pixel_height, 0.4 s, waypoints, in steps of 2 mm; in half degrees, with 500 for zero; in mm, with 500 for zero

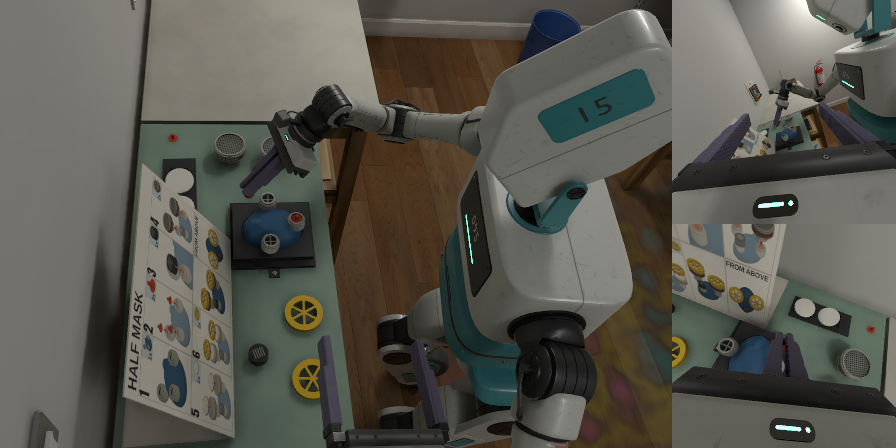R -52 1016 779, -59 78 -23, -36 0 93, 6. L 150 767 327, -12 7 99, 97 23 10, 128. Camera 1975, 11 82 57, 99 -13 0

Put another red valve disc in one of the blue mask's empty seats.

R266219484500488500498 L371349604
